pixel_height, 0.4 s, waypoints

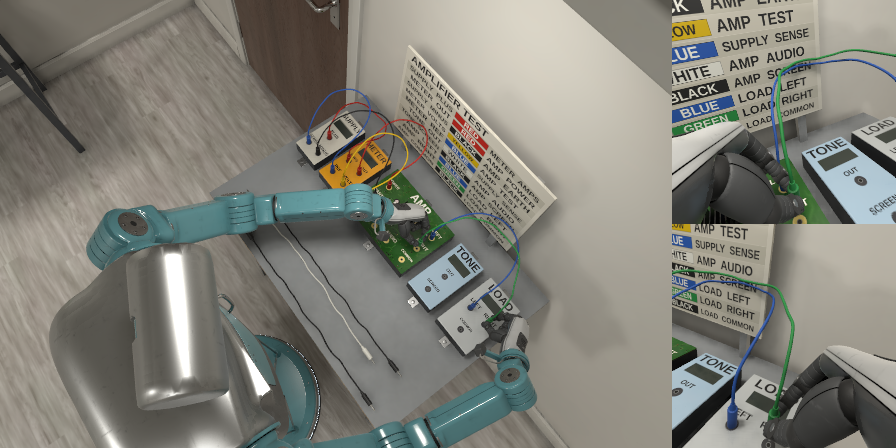R 368 1255 240, -31 85 43, 76 -5 65, 0, tips 15 36 124, 16 58 126, 7 45 63. L 206 1254 445, 32 85 -42, -83 4 -55, 0, tips 15 -37 124, 16 -58 125, 7 -45 63. Base. Camera 1348, 0 93 36, 100 0 0

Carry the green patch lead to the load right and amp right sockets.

R491321092500500500500t501506498i501493498m500500500 L418239093501500499500t500496499i501505499m500500502 B500500500
